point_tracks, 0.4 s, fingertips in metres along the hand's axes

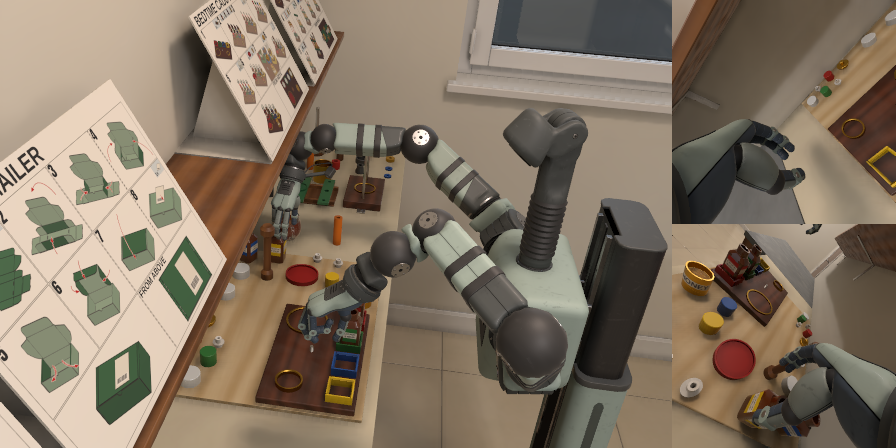R -116 10 1685, -5 87 50, -33 46 -83, 64, tips 12 1 105, 20 78 105, 5 78 105, -8 33 55. L -17 185 1160, -5 86 50, 100 7 -2, 22, tips 13 -22 104, 20 -57 105, 5 -56 106, -9 -34 55. Base. Camera 977, 6 -86 -51
0: (287.6, 182.8, 1.626)
1: (293.6, 219.3, 1.720)
2: (280.2, 235.2, 1.651)
3 thumb: (0.012, 0.001, 0.105)
4 index: (0.020, 0.078, 0.105)
5 middle: (0.005, 0.078, 0.105)
6 ring: (-0.008, 0.033, 0.055)
10: (327.7, 274.5, 1.099)
11: (337.1, 334.7, 1.159)
12: (311.9, 333.0, 1.160)
13 thumb: (0.013, -0.022, 0.104)
14 index: (0.020, -0.057, 0.105)
15 middle: (0.005, -0.056, 0.106)
16 ring: (-0.009, -0.034, 0.055)
base: (0.000, 0.000, 0.000)

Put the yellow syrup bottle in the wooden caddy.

0: (275.5, 180.2, 1.637)
1: (279.5, 216.0, 1.733)
2: (270.8, 232.7, 1.662)
6 ring: (-0.008, 0.034, 0.055)
10: (327.4, 274.8, 1.099)
11: (336.9, 334.9, 1.159)
12: (311.7, 333.2, 1.160)
